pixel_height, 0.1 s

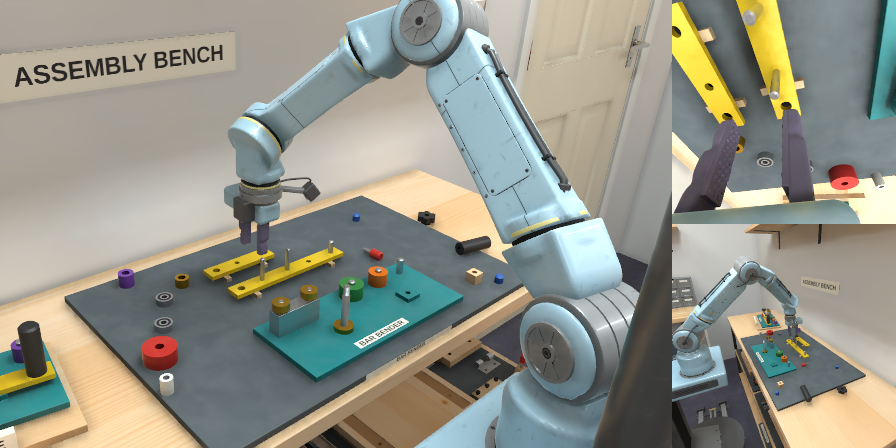R -99 521 953, 0 100 0, 67 1 -74, 36. Base. Camera 622, 2 44 90, 100 -5 0

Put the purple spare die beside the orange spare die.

R227244102500500500500 B500500500
